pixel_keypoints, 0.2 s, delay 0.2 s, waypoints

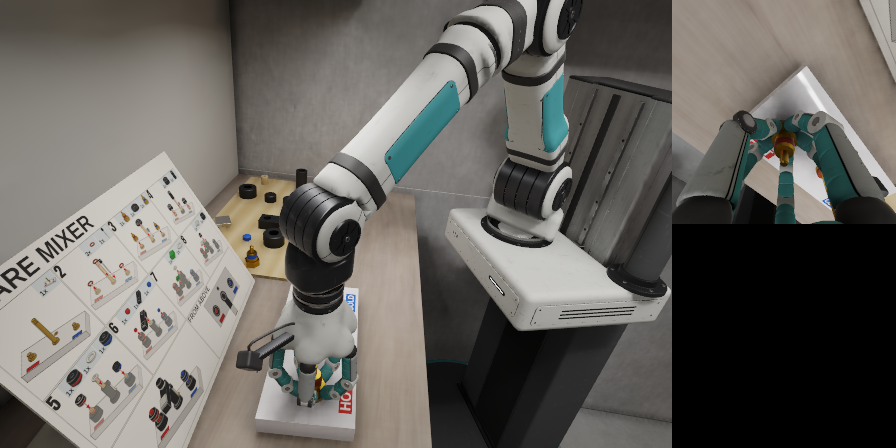R -30 218 535, -6 87 48, 16 -47 87, 23, tips 0 -18 145, 17 -9 145, 15 13 145, -9 18 145, -17 -6 145. Base. Camera 501, 7 -87 -48

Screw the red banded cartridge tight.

R480636499473747513479724485t502526482i471524472m466477469r515465472l538505469 B501501500
